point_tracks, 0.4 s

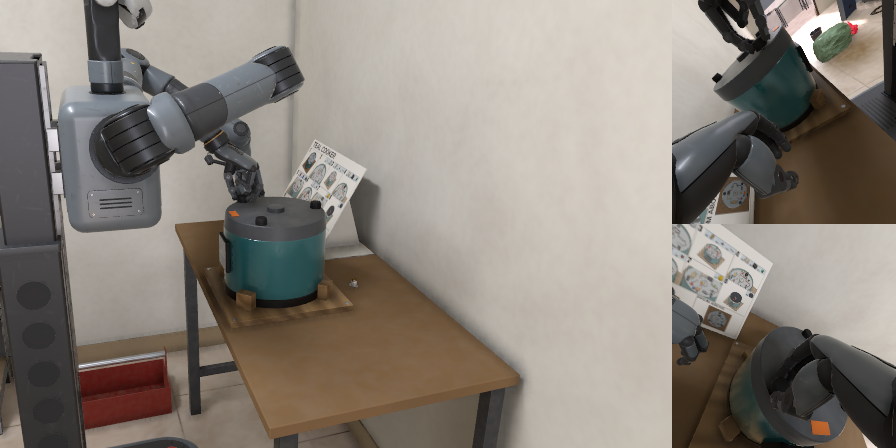R -234 -73 1543, -5 94 33, 100 4 5, 18, tips 18 28 123, 25 64 124, 6 62 124, -13 42 57. L -255 -19 1755, -4 94 33, -52 -30 80, 29, tips 17 -24 123, 26 -70 125, 6 -69 124, -13 -40 67. Base. Camera 682, 5 -94 -33
0: (241.9, 147.0, 1.504)
1: (234.2, 193.7, 1.542)
2: (249.6, 194.3, 1.544)
3: (0.018, 0.028, 0.123)
4: (0.025, 0.064, 0.124)
5: (0.006, 0.062, 0.124)
6: (-0.013, 0.042, 0.057)
10: (245.5, 175.6, 1.716)
11: (242.4, 213.8, 1.775)
12: (249.4, 218.8, 1.736)
13: (0.017, -0.024, 0.123)
14: (0.026, -0.070, 0.125)
15: (0.006, -0.069, 0.124)
16: (-0.013, -0.040, 0.067)
base: (0.000, 0.000, 0.000)

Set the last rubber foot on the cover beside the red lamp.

0: (241.8, 147.2, 1.503)
1: (235.1, 193.9, 1.542)
2: (249.1, 194.7, 1.542)
3: (0.017, 0.028, 0.123)
4: (0.025, 0.065, 0.124)
5: (0.006, 0.063, 0.124)
6: (-0.013, 0.041, 0.057)
10: (245.8, 175.6, 1.715)
11: (242.6, 213.7, 1.775)
12: (249.7, 218.8, 1.735)
14: (0.026, -0.069, 0.125)
